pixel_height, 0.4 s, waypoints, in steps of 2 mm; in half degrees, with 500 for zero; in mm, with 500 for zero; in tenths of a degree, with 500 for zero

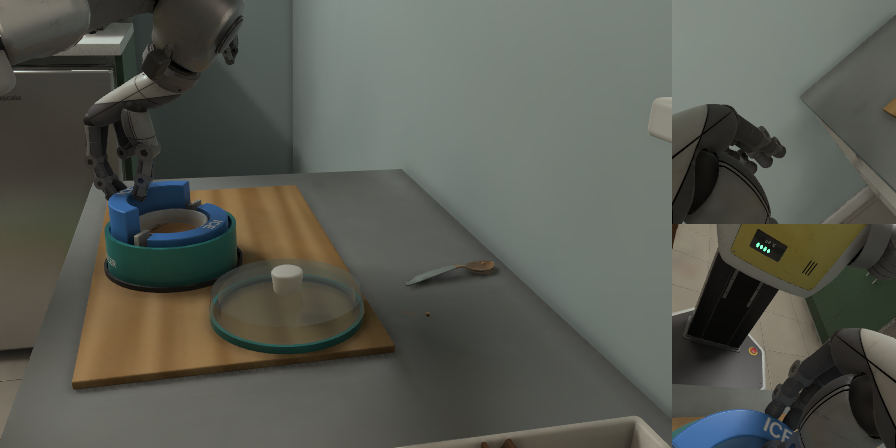R -249 261 784, 1 100 -2, -94 1 35, 16, tips 16 33 134, 26 65 135, 7 66 135, -11 47 60. L -248 162 1234, 0 100 0, -99 0 -11, 104, tips 9 10 133, 25 -112 135, 6 -113 135, -11 -113 131. Base. Camera 1118, 1 36 93, 100 -2 0

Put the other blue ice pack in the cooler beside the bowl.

R126200420500500500485t502517495i498492497m500492497r500499500 L194055478500500500500 B500500500
